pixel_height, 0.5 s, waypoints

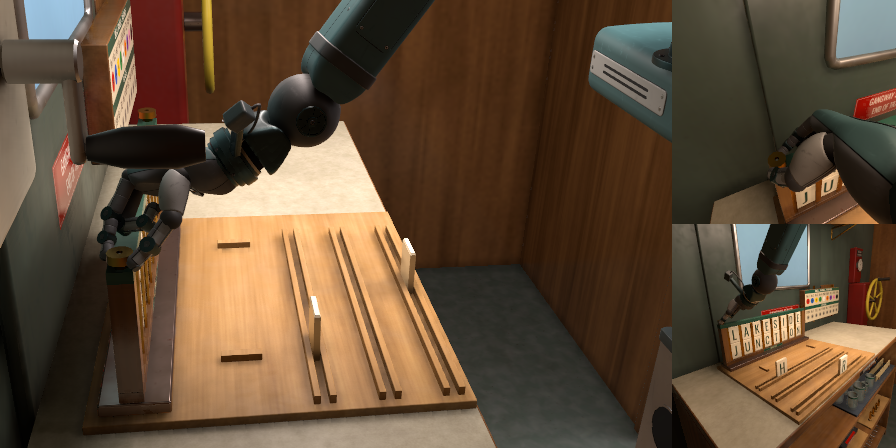R -206 392 738, -37 67 -64, -87 -1 50, 11, tips 14 28 124, 15 63 125, 6 45 63. Base. Camera 597, 1 43 90, 100 -3 0

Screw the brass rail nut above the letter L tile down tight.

R117251207578434484510t500493500i500509500m500498505 B500500500
